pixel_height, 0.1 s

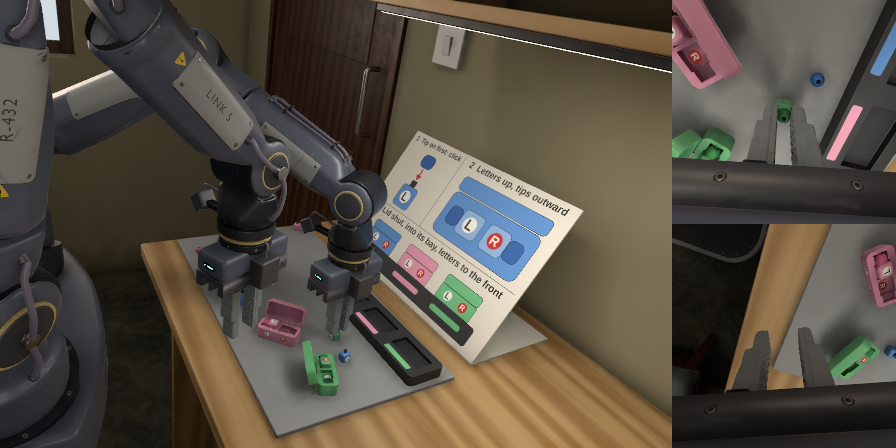R -71 416 541, 0 100 0, 59 0 80, 24. L 68 493 663, 0 100 0, 75 0 66, 11. Base. Camera 531, 6 43 90, 99 -13 0

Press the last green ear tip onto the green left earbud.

R240321115 L334327028500500500490 B500500500
